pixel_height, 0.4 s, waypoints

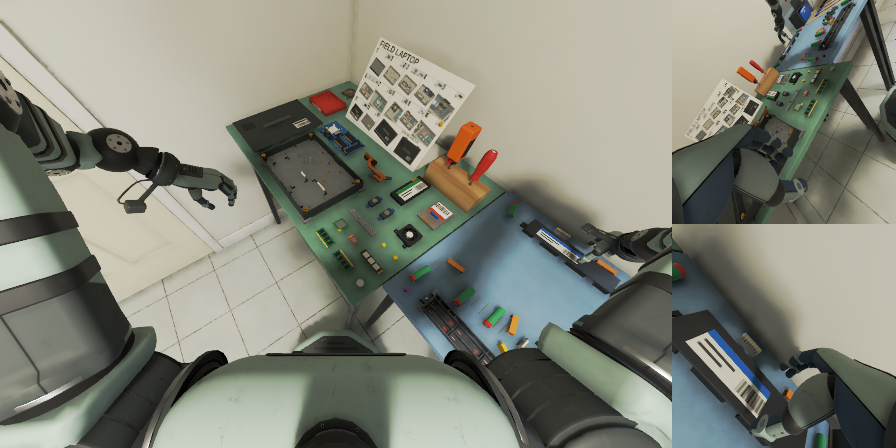R 686 558 254, 0 100 0, 82 0 58, 66, tips 12 0 105, 20 79 105, 5 79 105, -8 34 56. L -275 428 322, 0 100 0, -94 0 -35, 30, tips 12 -18 104, 18 -61 105, 3 -61 105, -10 -61 102. Base. Head 0 58. Camera 607, 0 85 53, 100 0 0

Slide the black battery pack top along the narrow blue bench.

R576256014500501499500t500500500i500500500m500500500r500500500 L220203180500500500501t500500500r500500500 B500500500
